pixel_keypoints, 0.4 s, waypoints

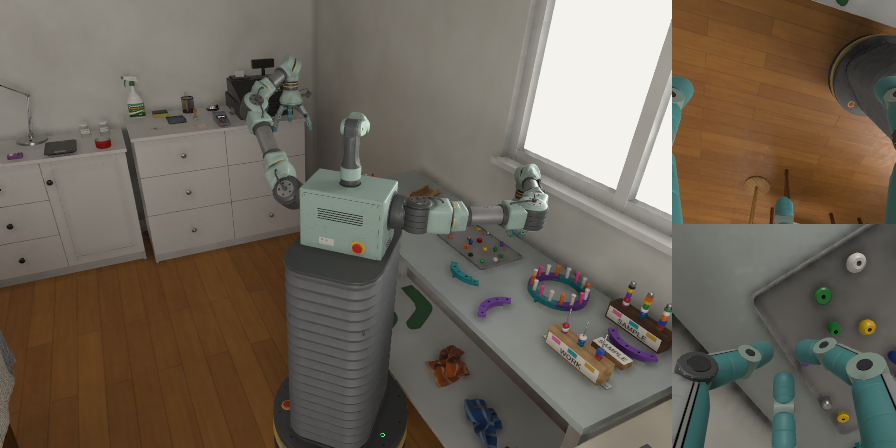R 694 32 1907, -1 88 48, -82 -29 50, 21, tips 0 -18 147, 16 9 147, -16 9 147. L -185 -414 2058, -2 87 49, 94 18 -29, 142, tips 0 82 147, 71 -41 147, -71 -41 147. Base. Camera 1044, 2 -87 -49

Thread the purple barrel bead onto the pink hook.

R671476534671518532659512535t500500500i500500500m500500500 L454308500 B500500500
